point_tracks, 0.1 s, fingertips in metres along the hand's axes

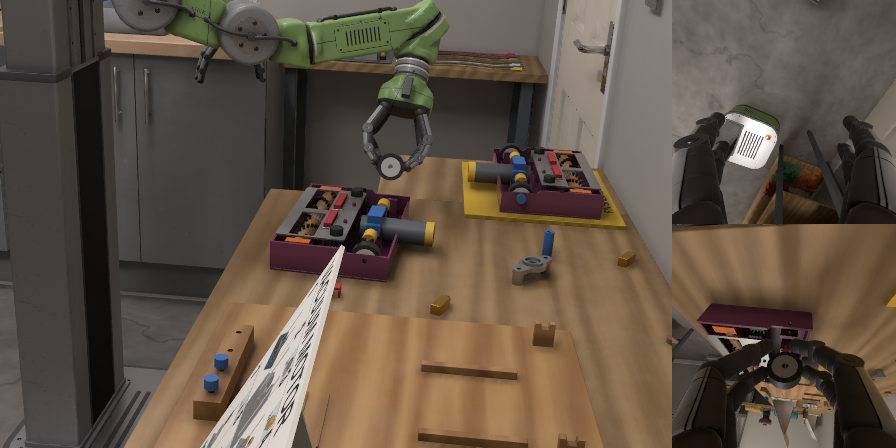R 93 -102 1524, -22 95 -20, 98 21 -7, 16, tips 18 -18 144, 18 14 143, -18 28 147, -18 -27 147. L -253 -355 2189, -4 94 35, 96 -6 29, 126, tips 18 74 147, 18 -74 147, -18 -74 147, -18 74 147. Base. Camera 524, 4 -94 -35
0: (405.4, 95.3, 1.548)
1: (380.1, 159.9, 1.525)
2: (401.4, 164.3, 1.522)
3 thumb: (0.018, -0.018, 0.144)
4 index: (0.018, 0.014, 0.143)
5 middle: (-0.018, 0.028, 0.147)
6 ring: (-0.018, -0.027, 0.147)
10: (229.6, 24.2, 2.147)
11: (259.4, 74.4, 2.210)
12: (199.0, 75.4, 2.168)
13 thumb: (0.018, 0.074, 0.147)
14 index: (0.018, -0.074, 0.147)
15 middle: (-0.018, -0.074, 0.147)
16 ring: (-0.018, 0.074, 0.147)
base: (0.000, 0.000, 0.000)

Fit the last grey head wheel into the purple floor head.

0: (405.2, 99.1, 1.556)
1: (383.7, 164.6, 1.535)
2: (400.8, 167.4, 1.531)
3 thumb: (0.018, -0.012, 0.142)
4 index: (0.018, 0.005, 0.139)
5 middle: (-0.018, 0.004, 0.138)
6 ring: (-0.018, -0.004, 0.138)
10: (229.5, 24.1, 2.146)
11: (259.3, 74.3, 2.210)
12: (199.0, 75.4, 2.168)
